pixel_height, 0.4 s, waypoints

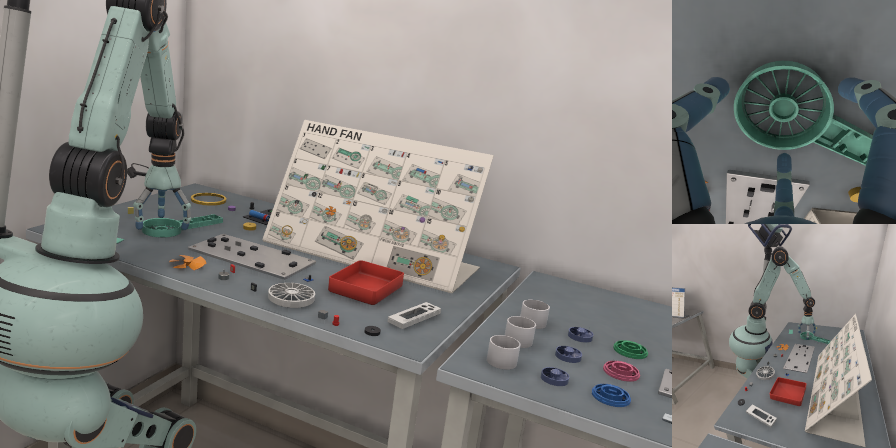R -395 617 1828, 0 100 0, 72 0 70, 111, tips 0 -64 147, 55 32 147, -55 32 147. Base. Camera 646, 3 30 95, 100 -9 0

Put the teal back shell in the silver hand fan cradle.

R161222023500500500501t500500500i500500500m500500500 B500500500
